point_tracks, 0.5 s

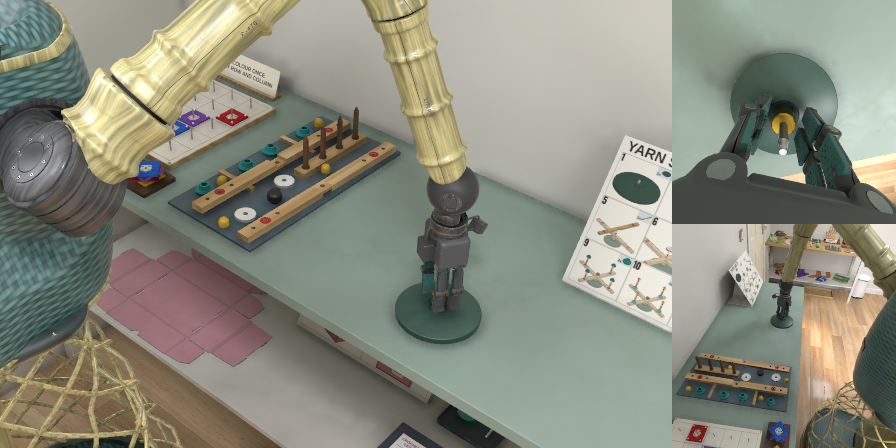R 190 124 1596, -2 79 61, 28 59 -76, 43. Base. Camera 1109, 2 -80 -60
0: (445.7, 239.9, 1.523)
1: (433.3, 280.4, 1.620)
2: (446.1, 302.8, 1.572)
base: (0.000, 0.000, 0.000)

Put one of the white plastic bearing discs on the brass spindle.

0: (446.2, 233.1, 1.515)
1: (432.8, 272.6, 1.615)
2: (447.6, 298.4, 1.560)
